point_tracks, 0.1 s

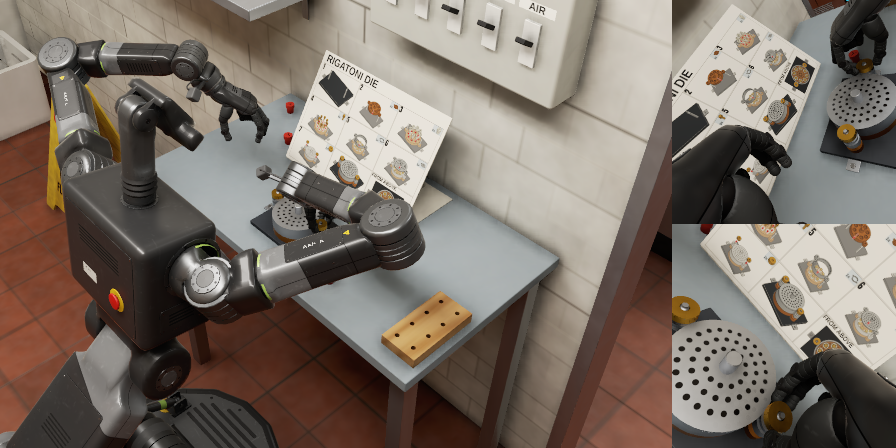R -35 -2 1750, 0 74 67, 52 -57 64, 26, tips 15 26 124, 24 66 125, 6 67 125, -10 40 66, -21 39 59. L -221 -210 1832, 0 75 67, -100 1 0, 56, tips 15 -11 124, 24 -82 125, 6 -82 125, -10 -40 66, -21 -39 60. Base. Camera 1245, 0 -74 -67
0: (318.9, 181.2, 1.670)
1: (314.1, 228.0, 1.736)
2: (324.7, 216.6, 1.765)
3: (0.015, 0.026, 0.124)
4: (0.024, 0.066, 0.125)
5: (0.006, 0.067, 0.125)
6: (-0.010, 0.040, 0.066)
7: (-0.021, 0.039, 0.059)
10: (238.0, 91.7, 1.752)
11: (226.6, 135.0, 1.832)
12: (258.3, 134.8, 1.832)
13: (0.015, -0.011, 0.124)
14: (0.024, -0.082, 0.125)
15: (0.006, -0.082, 0.125)
16: (-0.010, -0.040, 0.066)
17: (-0.021, -0.039, 0.060)
base: (0.000, 0.000, 0.000)

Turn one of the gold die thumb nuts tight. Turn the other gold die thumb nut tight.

0: (319.0, 181.2, 1.670)
1: (313.2, 226.9, 1.739)
2: (325.8, 217.9, 1.762)
3: (0.016, 0.033, 0.122)
4: (0.023, 0.063, 0.124)
5: (0.007, 0.063, 0.124)
6: (-0.010, 0.040, 0.065)
7: (-0.022, 0.039, 0.059)
10: (237.9, 91.7, 1.752)
11: (226.6, 135.0, 1.832)
12: (258.1, 134.8, 1.832)
13: (0.015, -0.012, 0.124)
14: (0.023, -0.082, 0.125)
16: (-0.010, -0.040, 0.065)
